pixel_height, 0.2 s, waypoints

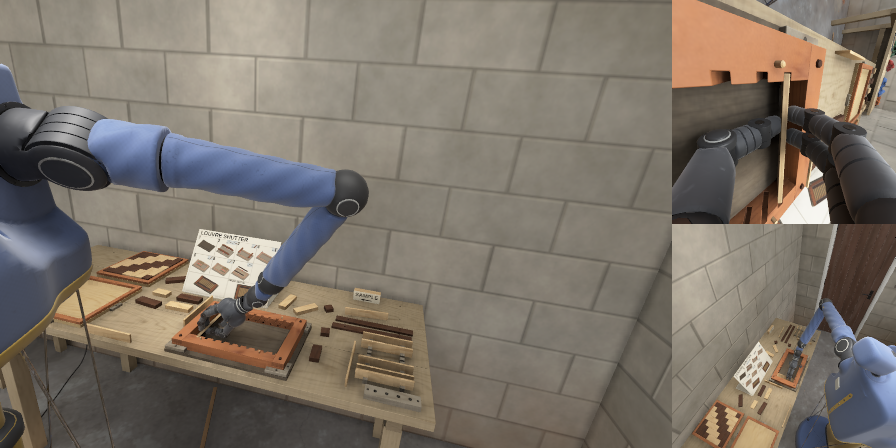R -411 746 984, -73 66 16, -64 -75 15, 2, tips 0 -13 176, 15 11 178, -15 11 177. Base. Camera 790, 3 29 96, 100 -9 0

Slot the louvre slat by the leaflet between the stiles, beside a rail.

R207326045500500500501t500498500i500502500m500502500 B500500500
